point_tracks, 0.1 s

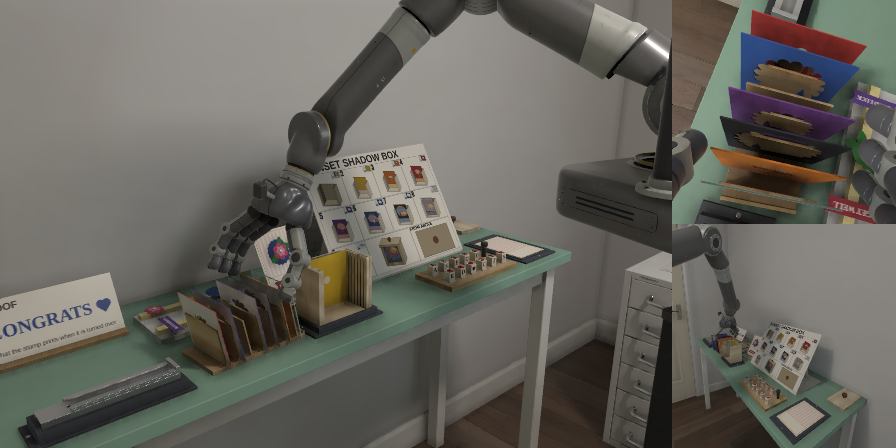R -144 91 1118, -39 92 -9, -80 -29 52, 124, tips 0 -75 176, 30 72 178, 0 72 178, -30 72 178. Camera 538, -1 -96 -29
0: (281.1, 212.5, 1.128)
1: (285.3, 287.6, 1.080)
2: (226.1, 261.1, 1.155)
3: (0.000, -0.075, 0.176)
4: (0.030, 0.072, 0.178)
5: (0.000, 0.072, 0.178)
6: (-0.030, 0.072, 0.178)

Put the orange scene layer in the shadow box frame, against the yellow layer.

0: (281.7, 214.7, 1.130)
1: (282.9, 288.4, 1.086)
2: (229.3, 264.2, 1.154)
3: (0.000, -0.066, 0.176)
4: (0.030, 0.061, 0.178)
5: (0.000, 0.062, 0.178)
6: (-0.030, 0.060, 0.179)
